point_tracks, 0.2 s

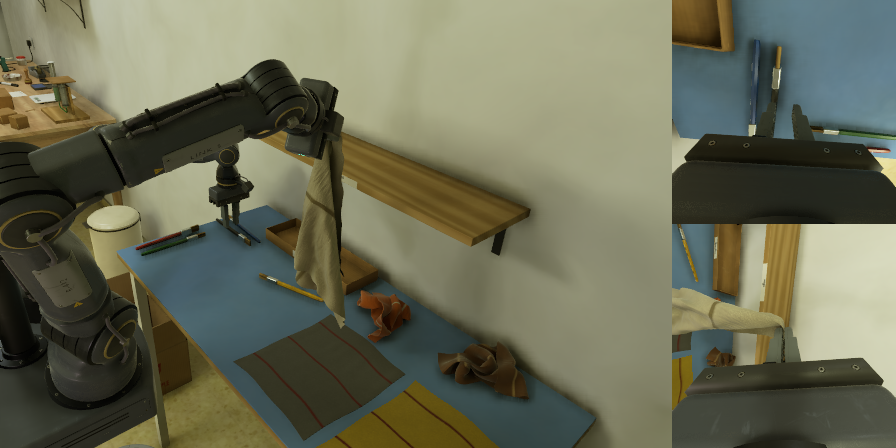R -6 -156 844, 33 4 94, 24 -97 -4, 2. L -318 -7 1496, -5 88 48, -72 30 -63, 23. Base. Camera 784, 6 -88 -48
0: (304.6, 114.6, 0.730)
1: (330.1, 138.2, 0.844)
2: (333.1, 125.6, 0.843)
10: (227.9, 184.3, 1.439)
11: (223.7, 222.7, 1.483)
12: (235.9, 218.5, 1.510)
base: (0.000, 0.000, 0.000)

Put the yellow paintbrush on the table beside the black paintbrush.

0: (304.6, 114.6, 0.730)
1: (330.3, 137.6, 0.844)
2: (333.1, 126.1, 0.843)
10: (225.4, 186.3, 1.414)
11: (221.0, 225.5, 1.456)
12: (233.9, 220.8, 1.486)
